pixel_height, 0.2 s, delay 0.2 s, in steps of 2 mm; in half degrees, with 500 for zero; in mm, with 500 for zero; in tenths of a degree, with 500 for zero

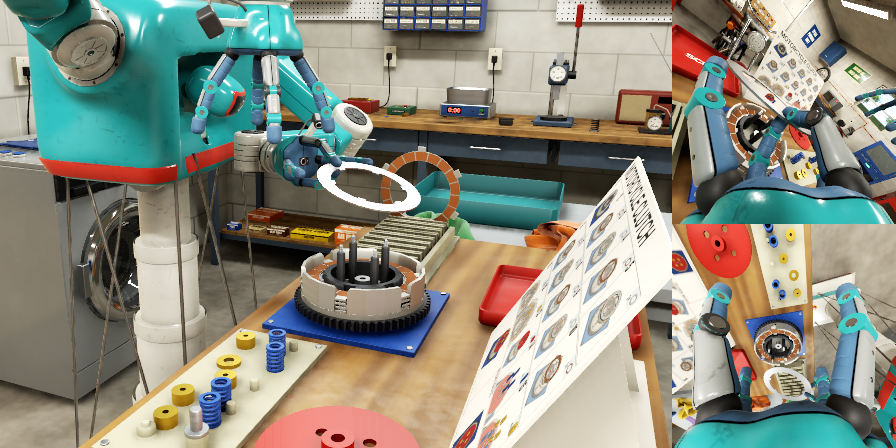R -78 92 719, -1 100 0, -24 0 97, 126, tips 0 -73 123, 72 0 123, 0 72 123, -72 0 123. L 2 195 999, 70 -1 -71, 0 -100 1, 0, tips 0 7 123, 76 0 121, 0 -3 120, -75 0 122. Base. Camera 1242, 0 28 96, 100 -2 0

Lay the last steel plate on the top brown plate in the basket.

R264123575 L331196506500512500501t500472477i500500500m500530472r500500500 B500500500
